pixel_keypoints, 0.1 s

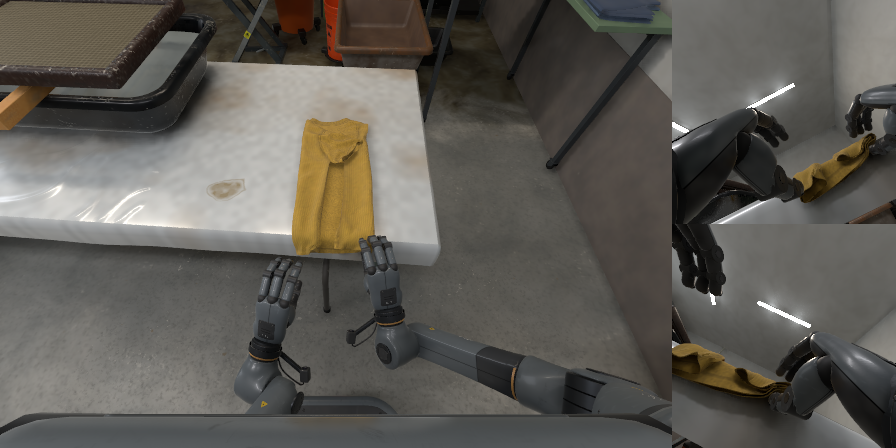R 67 54 686, -22 -76 62, 0 -63 -77, 26, tips 17 22 123, 25 64 125, 6 66 124, -14 65 121. L -86 112 647, 29 -73 62, 1 65 76, 62, tips 17 -8 124, 27 -86 125, 6 -87 124, -16 -87 121. Base. Head 0 55. Camera 1324, 0 -57 -82

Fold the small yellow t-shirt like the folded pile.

R545606500528542496529527504t500504500i500495500m500496500r501494499 Lt500499500i500500500m500501500r500500500 B500500500 E501500
